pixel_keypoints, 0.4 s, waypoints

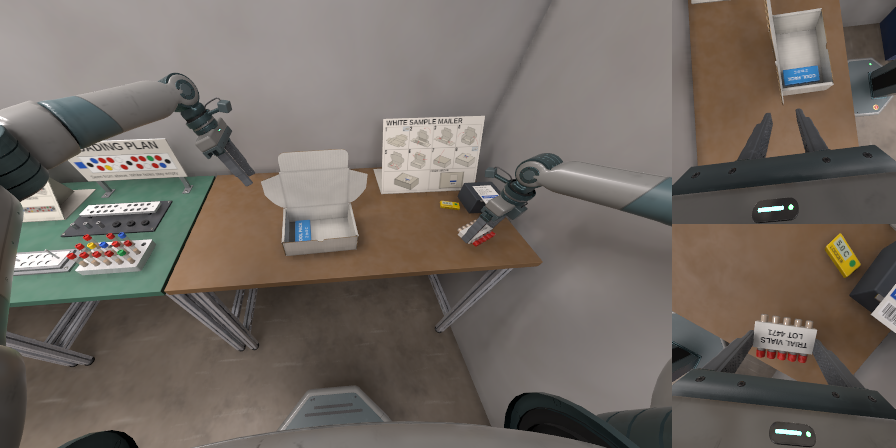R 475 26 746, -5 60 80, 88 -36 32, 106. L -276 -150 708, 38 61 70, 12 71 -69, 44. Base. Head -4 47. Camera 644, 0 -67 -74

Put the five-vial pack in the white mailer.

R666465470631512476655493473 L385379500411437501414420500 B500500500
